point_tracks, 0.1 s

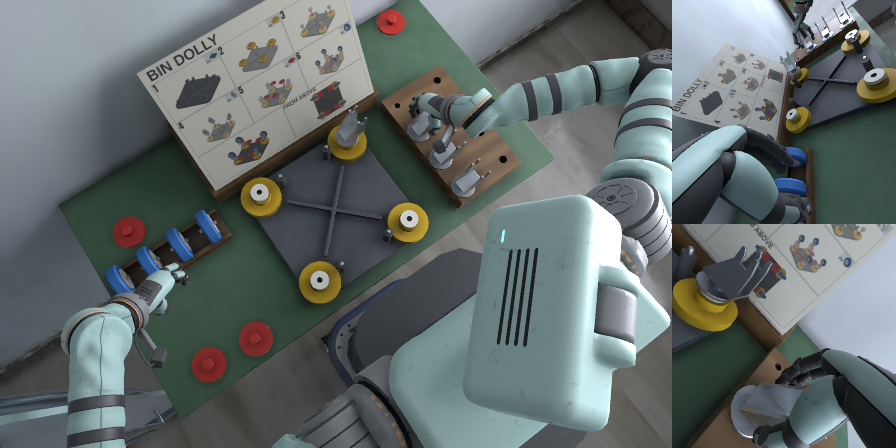R 193 -224 1112, 0 26 96, -57 -80 22, 43, tips 13 11 105, 20 67 106, 5 66 106. L -287 123 898, 0 26 97, -35 90 -24, 36, tips 13 -15 104, 20 -64 105, 6 -64 105. Base. Camera 1089, 0 -26 -96
0: (433.5, 92.8, 0.996)
1: (431.8, 131.7, 1.105)
2: (414.4, 110.0, 1.118)
3: (0.013, 0.011, 0.105)
4: (0.020, 0.067, 0.106)
5: (0.005, 0.066, 0.106)
10: (149.0, 282.3, 0.782)
11: (166.4, 307.2, 0.891)
12: (179.8, 277.8, 0.905)
13: (0.013, -0.015, 0.104)
14: (0.020, -0.064, 0.105)
15: (0.006, -0.064, 0.105)
base: (0.000, 0.000, 0.000)

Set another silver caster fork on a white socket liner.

0: (433.1, 94.1, 1.000)
1: (427.9, 128.5, 1.112)
2: (417.3, 115.3, 1.120)
3: (0.013, 0.021, 0.105)
4: (0.020, 0.059, 0.106)
5: (0.005, 0.057, 0.106)
10: (149.0, 282.4, 0.782)
11: (166.3, 307.4, 0.891)
12: (179.8, 277.8, 0.905)
14: (0.020, -0.063, 0.105)
